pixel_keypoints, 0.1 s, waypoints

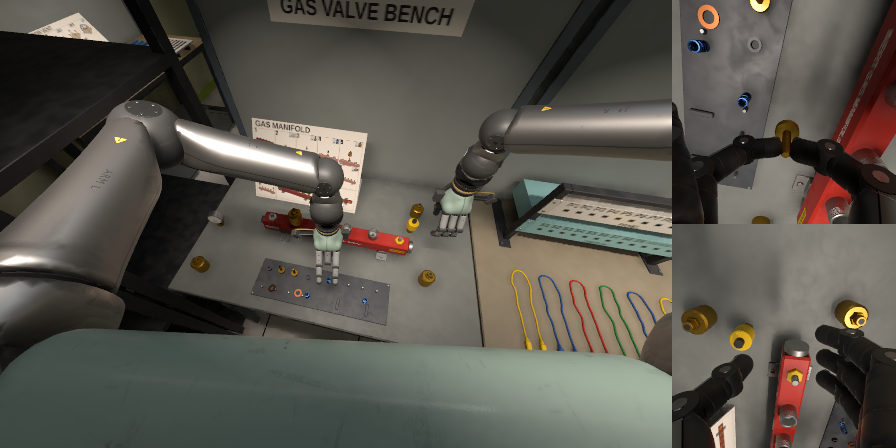R 310 -8 687, -1 55 84, -3 84 -55, 55, tips 0 -37 144, 23 35 146, 0 36 147, -23 36 147. L -19 87 702, 1 54 84, 6 -84 54, 4, tips 0 13 129, 23 -92 138, 0 -8 131, -23 -93 137. Base. Head 2 57. Camera 752, 0 -54 -84

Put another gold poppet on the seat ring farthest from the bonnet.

R620456500599478503605513496t500499500i500500500m500500500r500500500 L522484510519515505518520513t500498499i500499499m500504498r500501501 B500500500 E500498
